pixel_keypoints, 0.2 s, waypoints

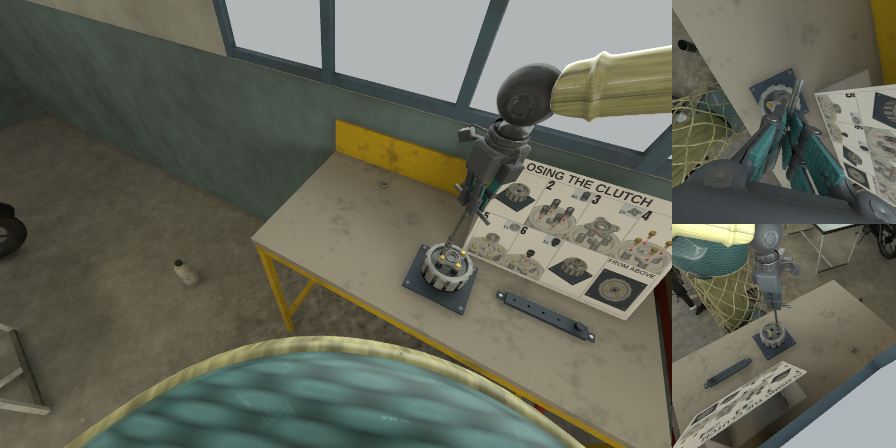R 291 -49 610, 0 62 78, 95 -24 19, 8. Base. Camera 728, 0 -64 -77

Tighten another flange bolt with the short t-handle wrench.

R661390487632461491641458487 B500500500
